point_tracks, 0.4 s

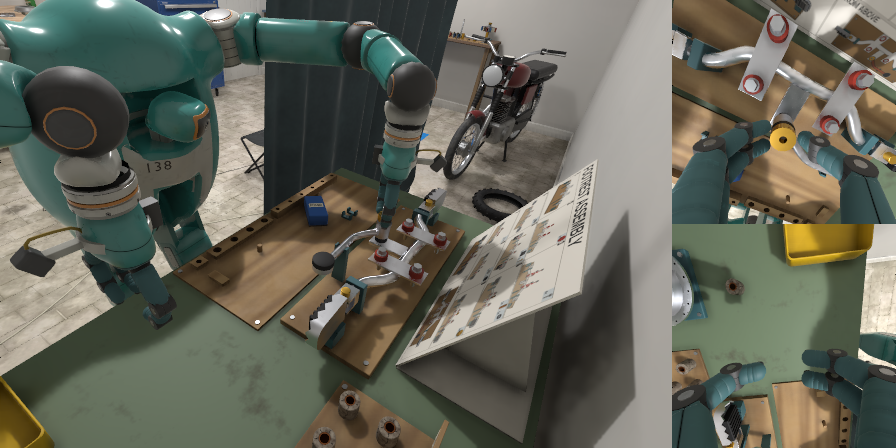R -234 99 437, -9 81 58, -80 -41 45, 34, tips 0 -26 130, 12 25 131, -12 25 130. L 95 -19 696, -9 82 57, -15 56 -82, 29, tips 0 24 146, 12 -22 147, -12 -22 147. Base. Camera 1346, 9 -81 -57
0: (113.6, 224.7, 0.367)
1: (152.4, 317.7, 0.425)
2: (127.1, 294.6, 0.449)
3: (0.000, -0.026, 0.130)
4: (0.012, 0.025, 0.131)
5: (-0.012, 0.025, 0.130)
10: (396.8, 155.0, 0.627)
11: (384.6, 220.1, 0.676)
12: (385.5, 206.4, 0.716)
13: (0.000, 0.024, 0.146)
14: (0.012, -0.022, 0.147)
15: (-0.012, -0.022, 0.147)
base: (0.000, 0.000, 0.000)

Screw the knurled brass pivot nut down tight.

0: (113.5, 224.6, 0.367)
1: (152.3, 317.7, 0.425)
2: (127.1, 294.6, 0.449)
3: (0.000, -0.026, 0.129)
10: (396.7, 154.7, 0.627)
11: (383.9, 216.5, 0.685)
12: (386.0, 209.4, 0.706)
13: (0.000, 0.020, 0.146)
14: (0.012, -0.015, 0.147)
15: (-0.012, -0.016, 0.147)
